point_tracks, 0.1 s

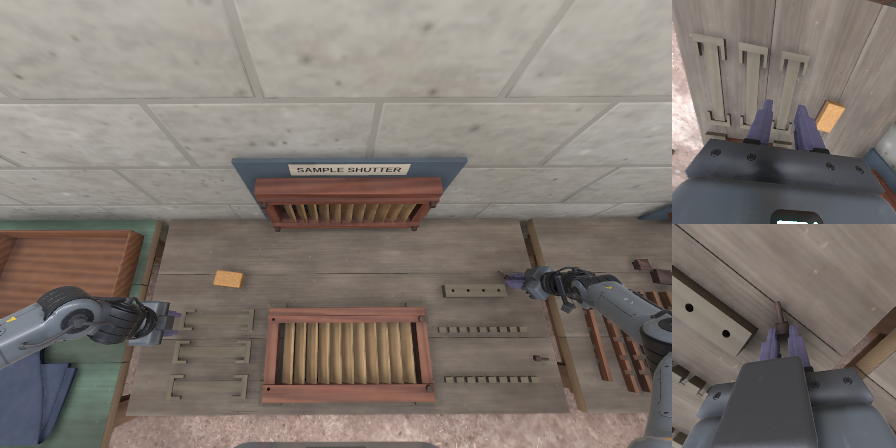R 596 191 921, -24 14 96, 67 -69 27, 16. L -435 265 725, -2 36 93, 0 -93 36, 32. Base. Head 0 69. Camera 943, 0 -36 -93
0: (546.6, 282.0, 0.806)
1: (508.9, 283.6, 0.916)
2: (514.1, 275.5, 0.926)
10: (142.5, 321.5, 0.613)
11: (173.6, 312.5, 0.734)
12: (169.2, 333.4, 0.715)
base: (0.000, 0.000, 0.000)
head: (-0.002, 1.200)

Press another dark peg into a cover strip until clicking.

0: (545.7, 282.4, 0.807)
1: (509.3, 282.2, 0.920)
2: (512.2, 277.7, 0.925)
10: (142.2, 321.6, 0.613)
11: (173.3, 312.6, 0.734)
12: (169.0, 333.4, 0.715)
